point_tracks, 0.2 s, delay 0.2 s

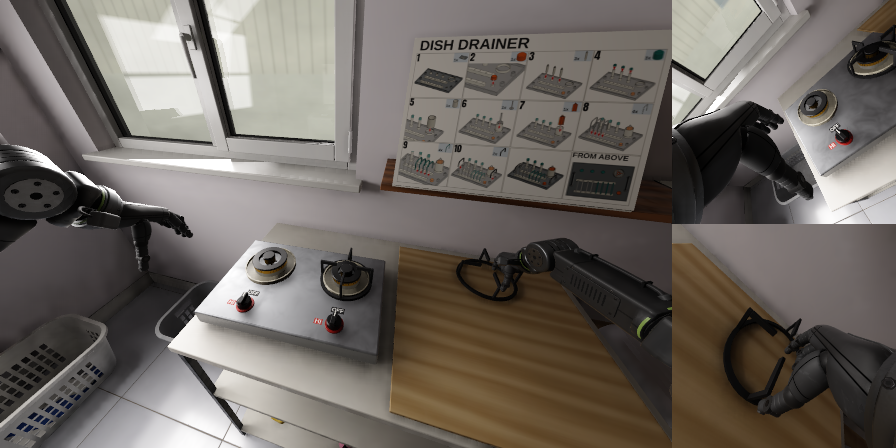R 487 159 670, 0 83 56, 26 -54 80, 49, tips 13 -3 104, 12 81 105, 5 36 62, -8 34 55, -18 32 50. L -327 46 434, 0 83 56, -23 54 -81, 81, tips 13 10 103, 18 -89 104, 3 -90 105, -11 -90 102, -24 -88 86. Base. Camera 1368, 0 -83 -56
0: (515.9, 245.1, 0.603)
1: (501.5, 284.8, 0.643)
2: (494.2, 268.0, 0.698)
3: (0.013, -0.003, 0.104)
4: (0.012, 0.081, 0.105)
5: (0.005, 0.036, 0.062)
6: (-0.008, 0.034, 0.055)
7: (-0.018, 0.032, 0.050)
10: (135.2, 190.6, 0.366)
11: (142.2, 265.0, 0.393)
12: (186.2, 232.0, 0.474)
13: (0.013, 0.010, 0.103)
14: (0.018, -0.089, 0.104)
15: (0.003, -0.090, 0.105)
16: (-0.011, -0.090, 0.102)
17: (-0.024, -0.088, 0.086)
base: (0.000, 0.000, 0.000)

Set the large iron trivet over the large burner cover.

0: (514.4, 248.1, 0.607)
1: (500.2, 287.1, 0.648)
2: (493.2, 270.5, 0.702)
3: (0.013, 0.000, 0.104)
4: (0.012, 0.079, 0.105)
5: (0.005, 0.037, 0.062)
6: (-0.009, 0.034, 0.055)
10: (134.8, 190.6, 0.366)
11: (141.9, 265.1, 0.393)
12: (186.1, 232.0, 0.474)
